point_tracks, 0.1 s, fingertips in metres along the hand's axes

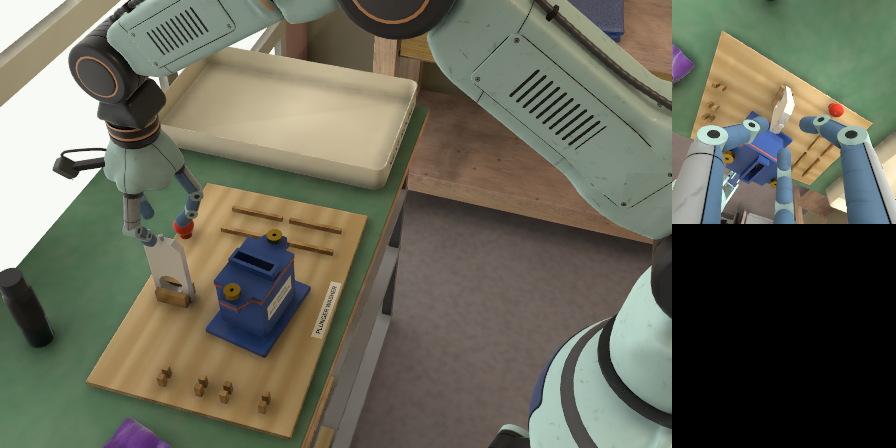R -237 -3 895, -1 69 72, 27 -69 67, 41, tips 0 -29 146, 25 14 146, -24 14 146. Base. Camera 814, 1 -69 -72
0: (140.2, 151.9, 0.809)
1: (147.8, 236.7, 0.875)
2: (168.2, 205.1, 0.916)
3 thumb: (0.000, -0.029, 0.146)
4 index: (0.025, 0.014, 0.146)
5 middle: (-0.024, 0.014, 0.146)
base: (0.000, 0.000, 0.000)

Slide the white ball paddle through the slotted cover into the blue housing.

0: (143.5, 161.6, 0.821)
1: (150.0, 244.8, 0.886)
2: (170.1, 213.5, 0.927)
5 middle: (-0.023, 0.015, 0.146)
